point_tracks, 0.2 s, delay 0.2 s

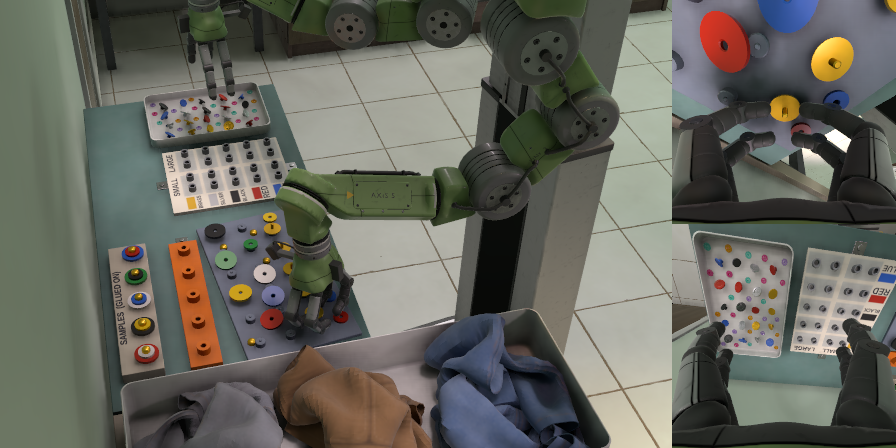R -252 -303 1917, 0 76 65, 38 60 -70, 126, tips 18 -74 147, 18 74 147, -18 74 147, -18 -74 147. L -22 159 1605, 10 80 59, 52 -55 65, 27, tips 18 22 130, 18 -21 130, -18 -17 129, -18 16 129. Base. Camera 1174, 0 -76 -65
0: (204.5, 18.2, 1.840)
1: (199.3, 54.8, 1.969)
2: (220.6, 90.2, 1.866)
3: (0.018, -0.074, 0.147)
4: (0.018, 0.074, 0.147)
5: (-0.018, 0.074, 0.147)
6: (-0.018, -0.074, 0.147)
10: (314.1, 262.5, 1.534)
11: (329.4, 309.2, 1.621)
12: (314.7, 326.4, 1.590)
13: (0.018, 0.022, 0.130)
14: (0.018, -0.021, 0.130)
15: (-0.018, -0.017, 0.129)
16: (-0.018, 0.016, 0.129)
base: (0.000, 0.000, 0.000)

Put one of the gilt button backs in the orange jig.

0: (204.6, 18.1, 1.840)
1: (199.4, 54.8, 1.969)
2: (220.6, 90.1, 1.866)
10: (313.7, 259.9, 1.530)
11: (326.5, 309.9, 1.611)
12: (317.1, 320.9, 1.591)
13: (0.018, 0.018, 0.129)
14: (0.018, -0.014, 0.129)
15: (-0.018, -0.014, 0.128)
16: (-0.018, 0.013, 0.128)
